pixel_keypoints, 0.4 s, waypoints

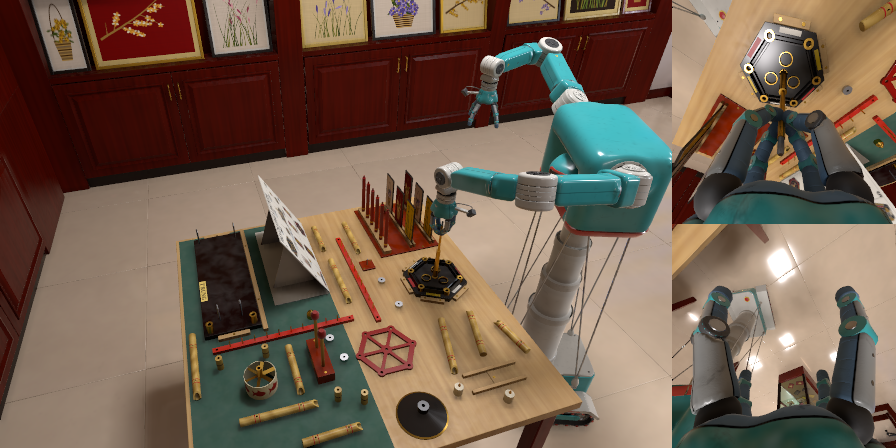R 597 -426 1961, 2 80 59, 86 -31 40, 126, tips 0 -73 123, 72 0 123, 0 72 123, -72 0 123. L 343 24 1582, 1 80 60, 21 59 -78, 0, tips 0 6 122, 9 0 123, 0 -8 122, -5 0 122. Base. Camera 1178, -2 -80 -59

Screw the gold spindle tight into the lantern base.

R650300500i500500500 L608463501602510503604508498t500474479i460500461m500537464r534500465 B500500500
